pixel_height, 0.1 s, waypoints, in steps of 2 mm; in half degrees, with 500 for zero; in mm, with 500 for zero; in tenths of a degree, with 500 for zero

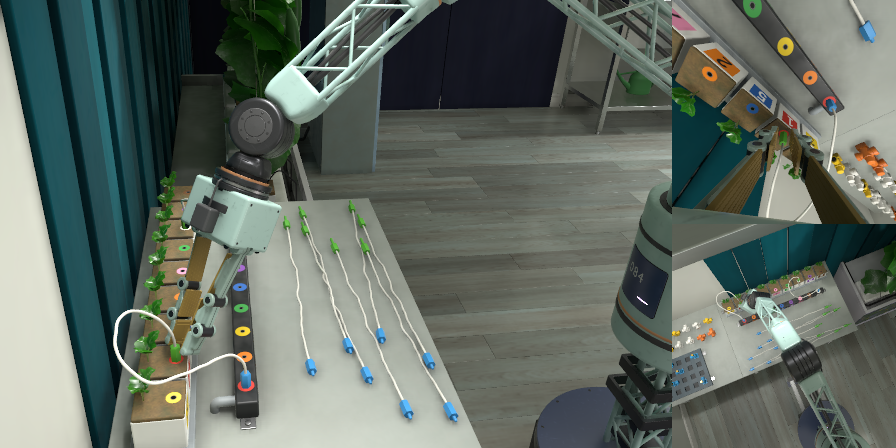R -208 649 793, -33 87 -38, 76 0 -65, 24. Base. Camera 1583, 2 49 87, 100 -4 0

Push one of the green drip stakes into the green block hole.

R221305480501500498500 B500500500
